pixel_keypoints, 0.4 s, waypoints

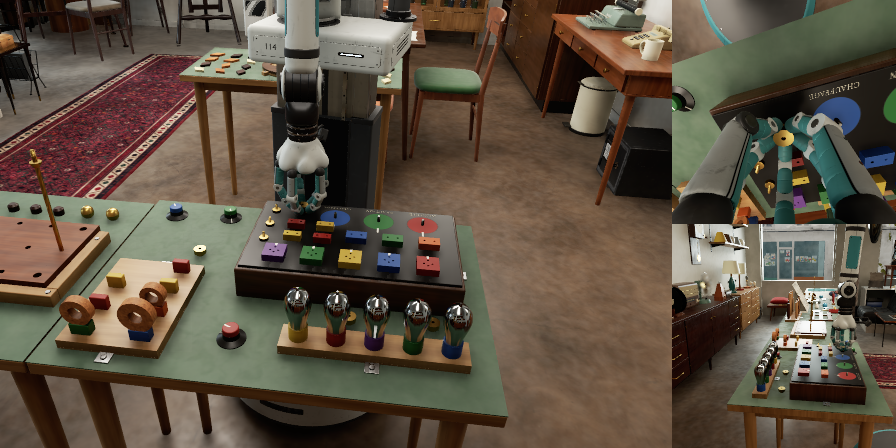R -69 -41 1091, -3 85 52, 23 51 -83, 19, tips 0 -17 146, 16 -5 146, 11 13 147, -9 15 147, -18 -4 146. Base. Camera 633, 3 -85 -53

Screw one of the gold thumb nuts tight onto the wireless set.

R466389501468465494462472508t500516491i478507485m483481484r513478484l524505485 B500500500
